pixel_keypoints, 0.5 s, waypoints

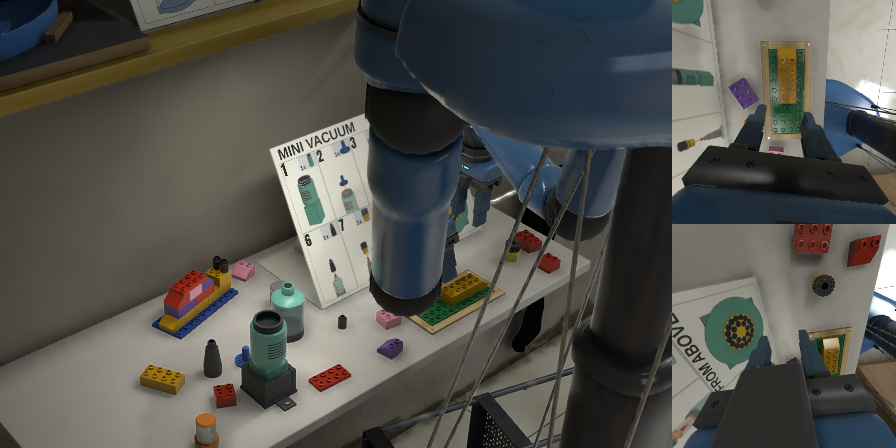R 248 -20 1974, -3 84 54, 67 42 -61, 41. L 178 71 1833, 22 73 64, 50 49 -72, 49. Base. Camera 1132, 3 -84 -54

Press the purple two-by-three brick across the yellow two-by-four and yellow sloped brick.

R593452466572531462604542472 L502472450507583441508548448 B500500500
